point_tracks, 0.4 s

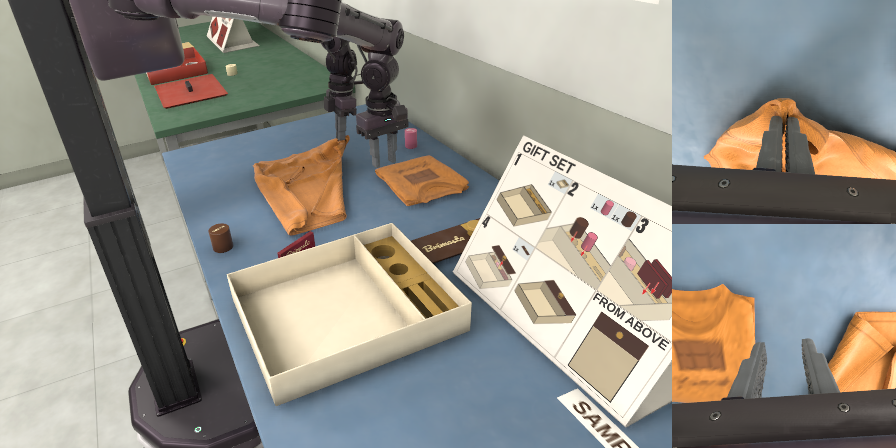R 113 -152 1286, 9 84 54, -88 32 -35, 33. L 13 -253 1557, 0 86 51, 38 47 -80, 3. Base. Camera 706, -9 -84 -54
0: (380.8, 109.8, 1.221)
1: (392.5, 155.1, 1.295)
2: (373.4, 161.3, 1.277)
10: (340.1, 92.7, 1.496)
11: (341.3, 135.5, 1.548)
12: (338.2, 132.8, 1.566)
base: (0.000, 0.000, 0.000)

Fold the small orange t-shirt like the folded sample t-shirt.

0: (380.7, 109.8, 1.221)
1: (392.3, 155.1, 1.295)
2: (373.3, 161.3, 1.277)
10: (341.3, 95.1, 1.501)
11: (342.5, 137.5, 1.553)
12: (339.8, 135.0, 1.569)
